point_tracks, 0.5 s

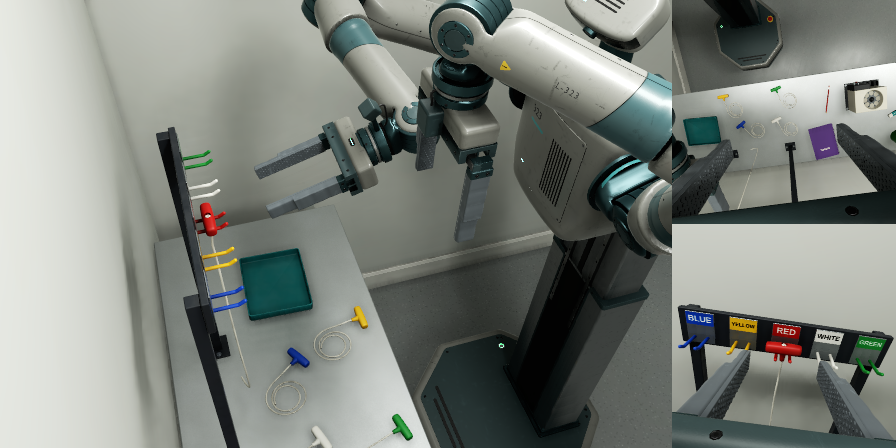R -108 -56 1070, -92 39 3, -28 -71 65, 83. L 145 -39 892, 1 67 74, 28 71 -65, 128. Camera 1453, -1 -67 -74
0: (336.6, 159.0, 1.067)
1: (275.3, 210.5, 1.037)
2: (261.6, 167.6, 1.104)
10: (453.7, 124.3, 0.803)
11: (465.0, 233.7, 0.845)
12: (422.5, 158.4, 0.940)

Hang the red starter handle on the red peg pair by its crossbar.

0: (346.6, 154.3, 1.065)
1: (285.4, 205.7, 1.035)
2: (271.2, 163.0, 1.102)
10: (453.0, 124.6, 0.803)
11: (464.3, 233.9, 0.844)
12: (421.8, 158.7, 0.940)
